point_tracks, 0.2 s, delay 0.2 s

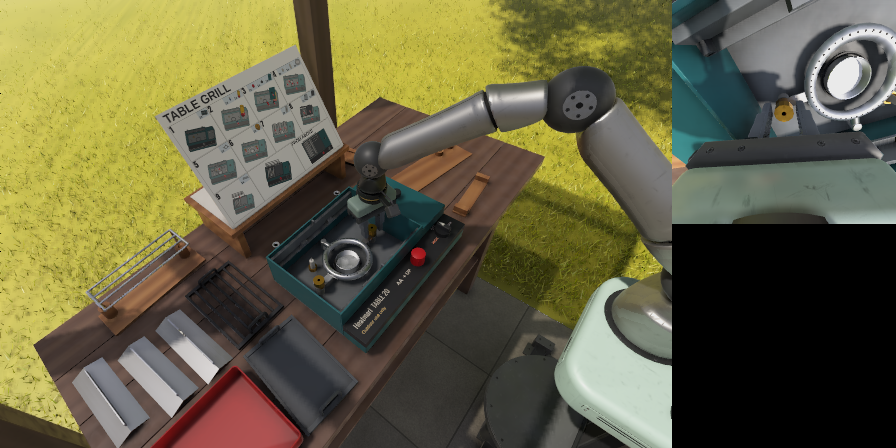R 92 13 922, 7 66 75, -85 44 -31, 34. Base. Camera 775, -7 -66 -75
0: (370.9, 194.2, 0.833)
1: (379.3, 223.3, 0.930)
2: (362.2, 232.6, 0.914)
base: (0.000, 0.000, 0.000)

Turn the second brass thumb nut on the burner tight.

0: (370.8, 194.2, 0.833)
1: (373.4, 220.5, 0.939)
2: (367.5, 235.6, 0.906)
